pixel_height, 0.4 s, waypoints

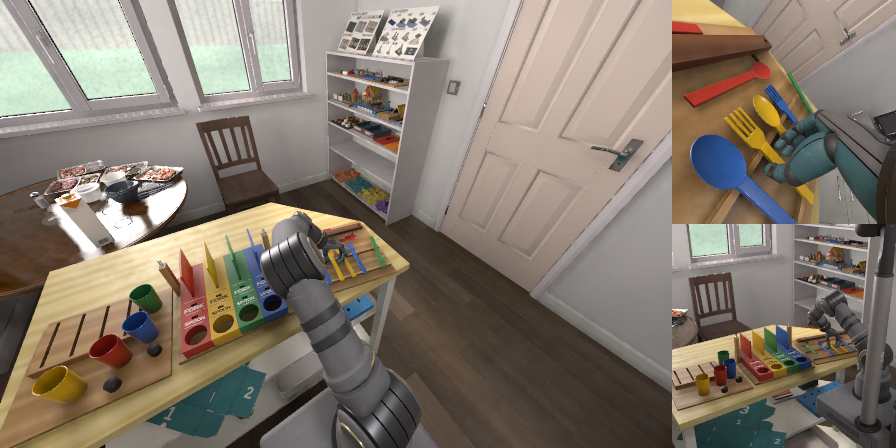R -6 632 568, 3 99 -10, 94 0 35, 21, tips 13 23 105, 18 56 105, 4 56 106. Base. Head -33 39. Camera 661, 0 63 77, 100 0 0

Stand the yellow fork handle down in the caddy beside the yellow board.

R333260026500500500495t500506500i500497500m500496500 B500500500
